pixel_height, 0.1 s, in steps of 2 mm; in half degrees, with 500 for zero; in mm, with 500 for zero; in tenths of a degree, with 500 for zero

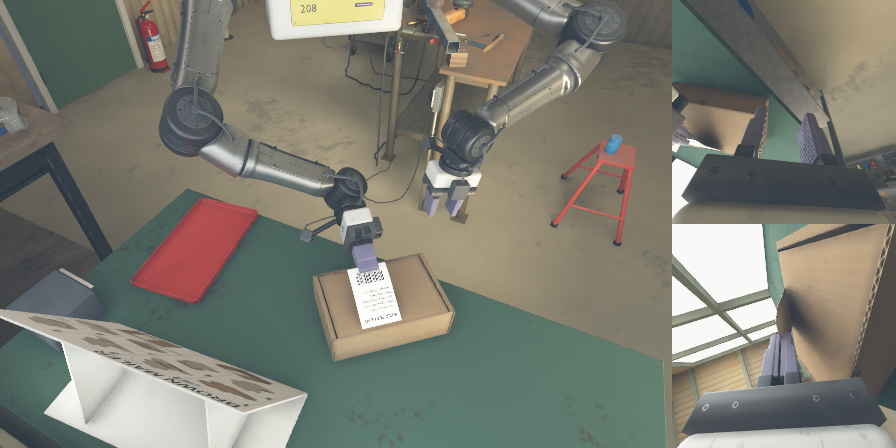R 55 641 542, 24 34 -91, -8 94 33, 0. L 216 615 682, -14 99 -3, 97 14 19, 40. Base. Camera 1605, -1 70 72, 100 1 0

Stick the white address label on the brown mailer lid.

R365267473500500500499 L439206495 B500500500
